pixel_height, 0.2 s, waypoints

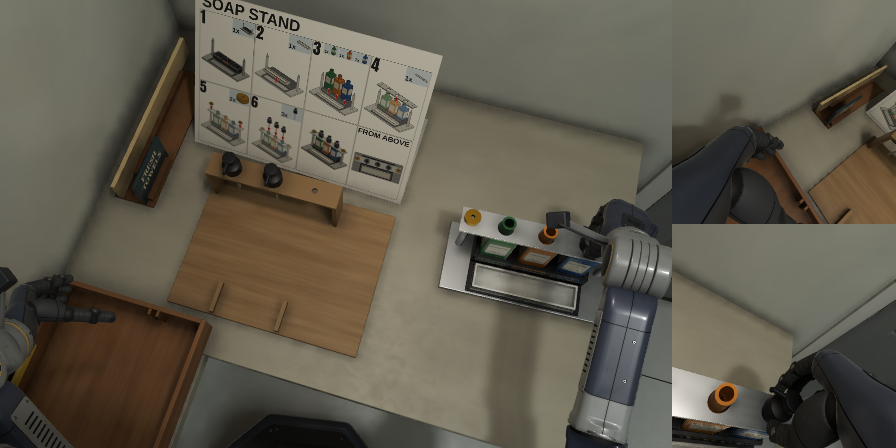R 398 919 314, -1 100 0, 52 1 86, 26, tips 15 26 124, 23 67 126, 6 67 125, -10 41 58, -21 40 52. L -375 875 211, 59 75 30, 75 -39 -53, 96, tips 15 12 123, 21 -106 124, 4 -106 125, -13 -107 122, -28 -104 102. Base. Camera 1072, -1 94 35, 100 1 0

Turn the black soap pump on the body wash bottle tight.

R593239153499554499485t502514496i499494498m500493497r500500499l500500500 L084298197500500500500 B500500500
